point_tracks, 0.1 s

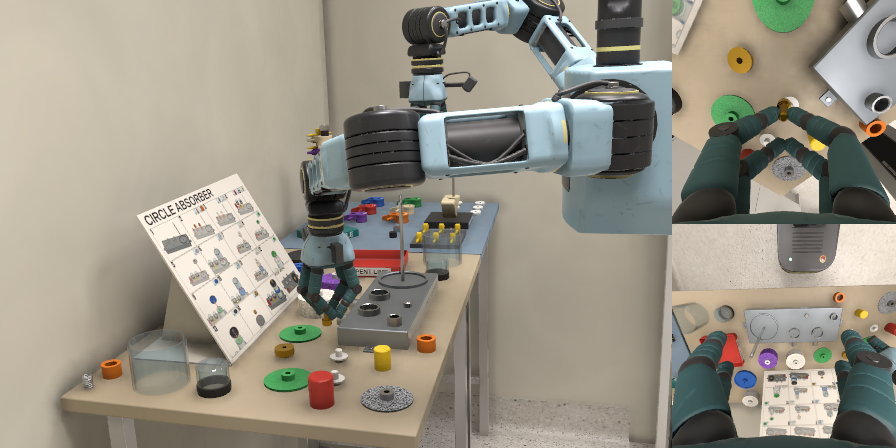R 178 -149 1330, 6 97 23, -31 24 -92, 112, tips 19 -66 131, 19 66 131, -19 66 131, -19 -66 131. L -10 143 1174, 5 97 24, 90 -14 40, 5, tips 19 10 130, 19 -11 131, -19 -5 128, -19 7 128. Base. Camera 506, -5 -97 -23
0: (426.6, 80.6, 1.303)
1: (434.4, 140.4, 1.391)
2: (421.5, 149.6, 1.269)
3: (0.019, -0.066, 0.131)
4: (0.019, 0.066, 0.131)
5: (-0.019, 0.066, 0.131)
6: (-0.019, -0.066, 0.131)
10: (325.5, 239.1, 1.145)
11: (336.0, 306.5, 1.179)
12: (322.6, 309.4, 1.169)
13: (0.019, 0.010, 0.130)
14: (0.019, -0.011, 0.131)
15: (-0.019, -0.005, 0.128)
16: (-0.019, 0.007, 0.128)
base: (0.000, 0.000, 0.000)

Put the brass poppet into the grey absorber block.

0: (426.7, 80.6, 1.303)
1: (434.4, 140.3, 1.391)
2: (421.5, 149.5, 1.270)
10: (360.9, 224.1, 1.167)
11: (369.0, 291.1, 1.199)
12: (358.5, 293.1, 1.191)
13: (0.019, 0.003, 0.127)
14: (0.019, 0.002, 0.125)
15: (-0.019, 0.001, 0.125)
16: (-0.019, 0.001, 0.126)
